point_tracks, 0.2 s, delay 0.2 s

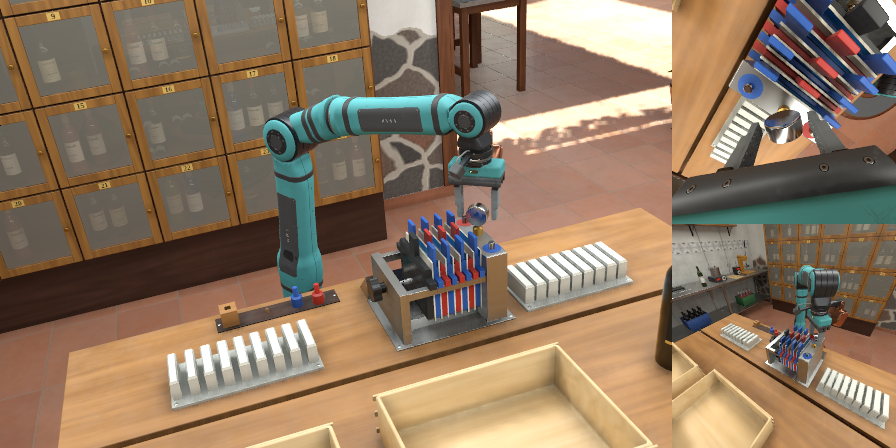R 309 -26 1483, 12 88 46, -91 -10 41, 64. Base. Camera 1829, -12 -88 -46
0: (475.2, 160.3, 1.428)
1: (495.6, 212.6, 1.466)
2: (457.6, 209.2, 1.501)
base: (0.000, 0.000, 0.000)

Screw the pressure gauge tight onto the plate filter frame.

0: (475.1, 160.6, 1.428)
1: (484.0, 212.8, 1.473)
2: (468.4, 209.5, 1.494)
